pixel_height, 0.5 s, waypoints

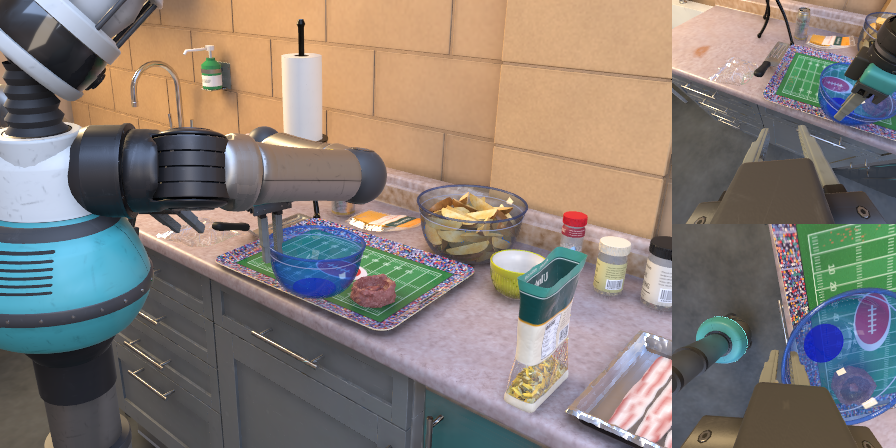R -128 543 1186, 3 100 1, 85 -3 52, 15. L -288 472 1159, 28 70 66, 95 -10 -30, 42. Camera 650, 0 37 93, 100 0 0

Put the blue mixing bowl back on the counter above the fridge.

R271254106500500500485 L186226178
